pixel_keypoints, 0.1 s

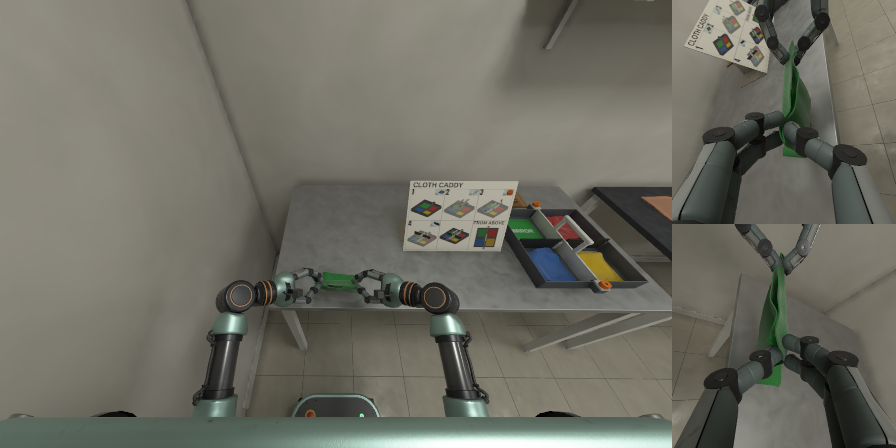R 69 179 676, -73 2 69, 1 -100 4, 0, tips 0 -10 147, 12 6 147, -12 7 148. L -55 176 665, 73 3 68, 0 100 -5, 0, tips 0 7 144, 12 -8 145, -12 -7 146. Base. Head 0 49. Camera 1610, 0 -66 -75

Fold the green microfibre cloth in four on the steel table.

R558590480522588481522578483t500512495i500492497m500491496 L444587481481586482481575484t500489494i500508497m500511495 B500500500
